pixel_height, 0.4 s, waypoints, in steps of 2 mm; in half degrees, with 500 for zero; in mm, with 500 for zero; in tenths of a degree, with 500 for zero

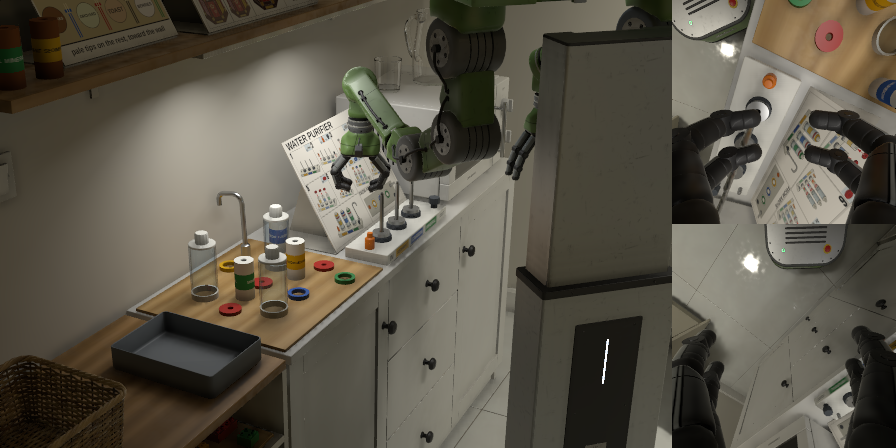R 474 717 2096, 0 100 0, -96 0 -27, 126, tips 18 -74 147, 18 74 147, -18 74 147, -18 -74 147. L 53 778 2131, 0 100 1, -100 0 10, 40, tips 19 28 130, 18 -28 130, -18 -29 131, -18 28 130. Base. Camera 1749, 0 38 93, 100 1 0

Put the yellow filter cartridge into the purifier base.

R541168516500500500500 L315211479498464500499t500501500i500500501m500501500r500500500 B500500500
